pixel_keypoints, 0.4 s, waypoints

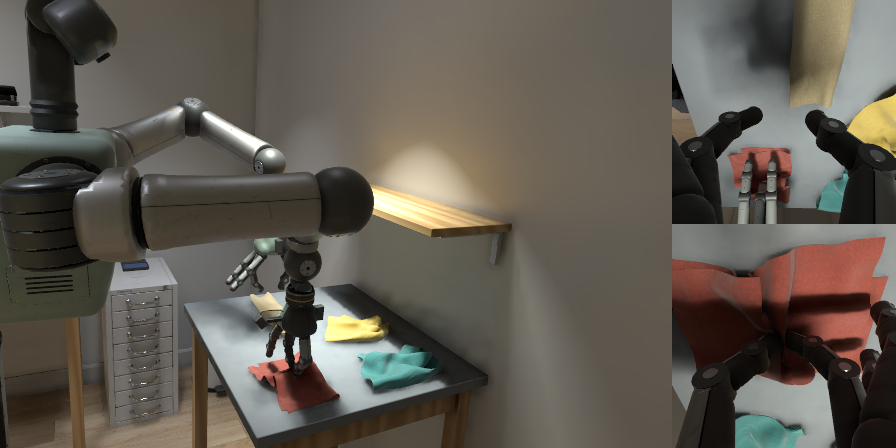R -88 302 1019, -9 97 24, -53 -25 81, 0, tips 0 -12 145, 23 78 145, 0 6 147, -23 78 145. L -166 156 1224, -7 97 22, 90 -4 43, 37, tips 0 28 145, 23 -103 129, 0 -26 146, -23 -103 129. Base. Camera 560, 7 -97 -22

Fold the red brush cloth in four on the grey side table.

R461609493458691495456686490t500525486i500500500m500461472r500500499 L436522500446588501422591499t500500500i500500500m500499500r500501501 B500500500
